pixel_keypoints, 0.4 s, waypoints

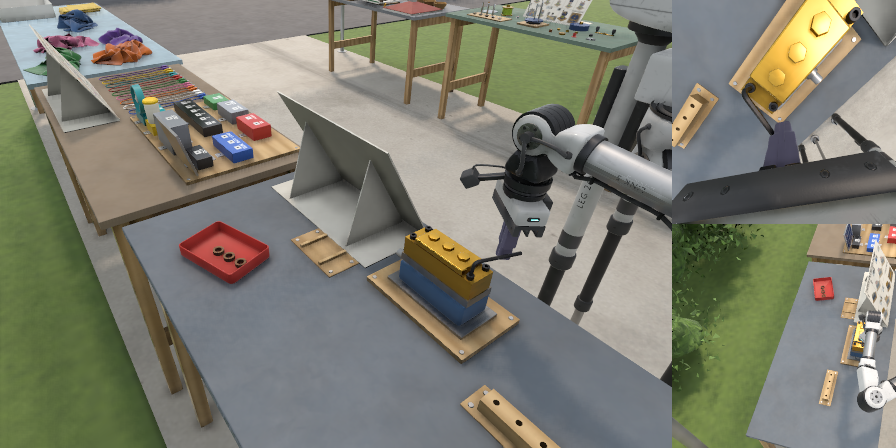R 290 47 768, -3 81 59, 0 -59 81, 0. Base. Camera 639, 0 -82 -58

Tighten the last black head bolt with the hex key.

R695460481679557479674543485 B500500500
